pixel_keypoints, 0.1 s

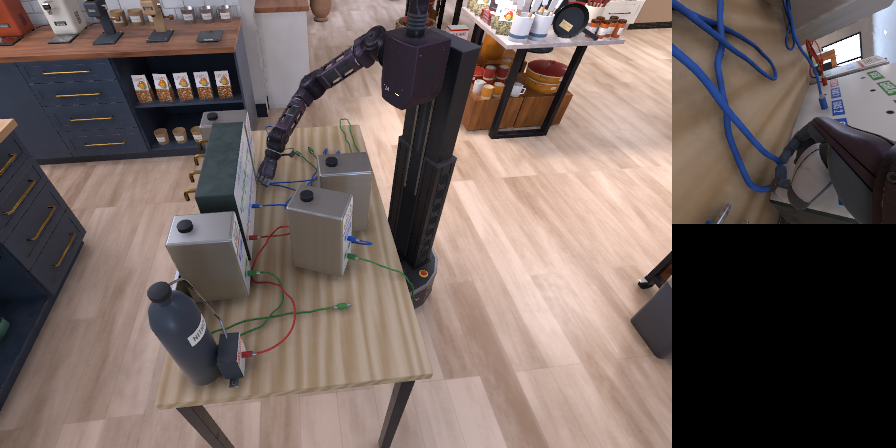R -291 -158 1481, -47 63 62, 4 71 -70, 0, tips 14 28 91, 16 42 91, 5 37 56, -8 35 50, -18 34 45. Base. Camera 1830, 0 -70 -71

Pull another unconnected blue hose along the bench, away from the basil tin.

R439408500428438500428443500t500504499i500497499m500500500r500500500l500500500 B500500500
